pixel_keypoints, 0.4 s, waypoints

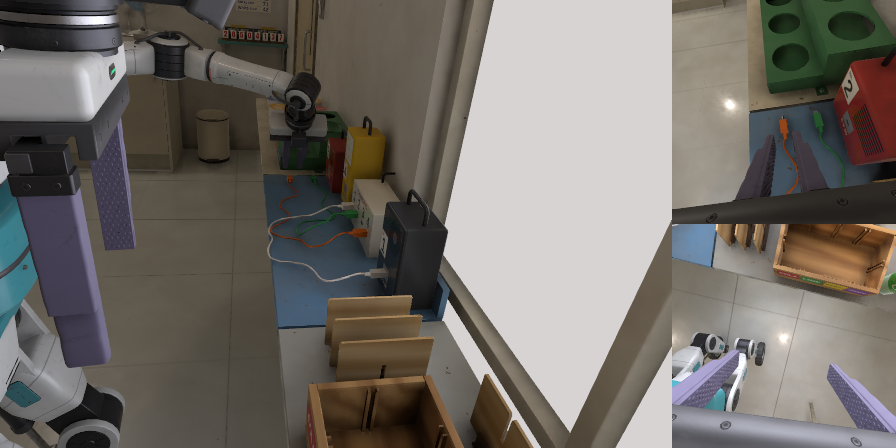R -171 42 341, -8 88 46, 25 47 -85, 128. L -112 -159 1184, -17 45 87, 98 0 19, 25. Base. Camera 488, 8 -88 -46

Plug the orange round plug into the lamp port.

L457387554461427549445427549 B500500500
